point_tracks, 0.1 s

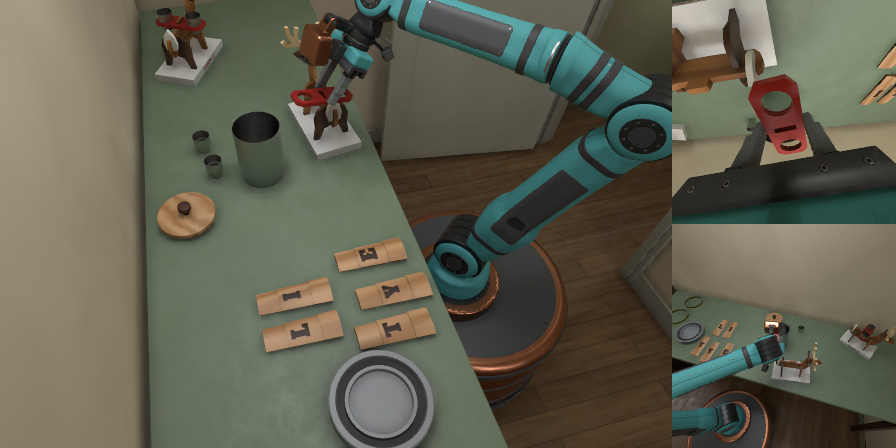R -20 -298 1117, -49 71 50, 46 70 -54, 51. Camera 894, 0 -62 -78
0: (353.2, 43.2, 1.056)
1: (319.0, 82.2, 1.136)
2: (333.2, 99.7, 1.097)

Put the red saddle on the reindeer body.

0: (354.9, 30.0, 1.105)
1: (321.2, 67.5, 1.181)
2: (331.5, 82.0, 1.147)
